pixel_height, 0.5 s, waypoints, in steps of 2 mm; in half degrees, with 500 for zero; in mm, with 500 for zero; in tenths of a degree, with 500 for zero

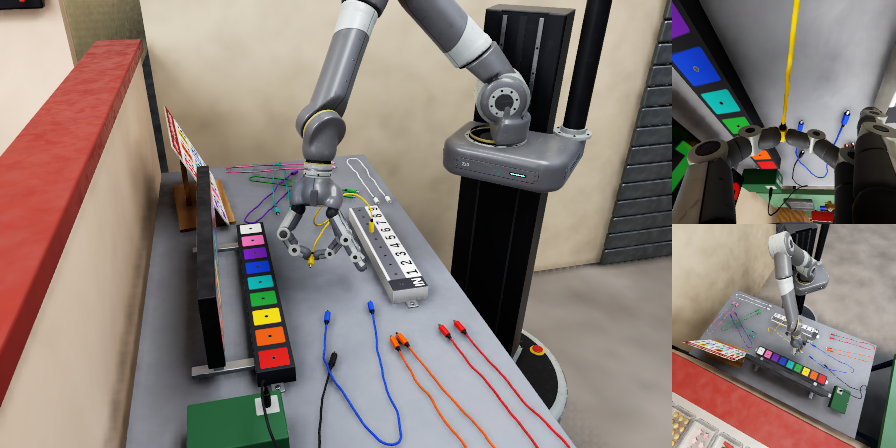R -58 637 1011, -8 94 -32, 100 6 -7, 4, tips 0 -16 159, 30 106 171, 0 12 160, -30 106 172. Base. Camera 1535, -1 48 88, 100 1 0

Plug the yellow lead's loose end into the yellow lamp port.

R294255467544454526496t500520486i500502499m500470478r500502499 B500500500
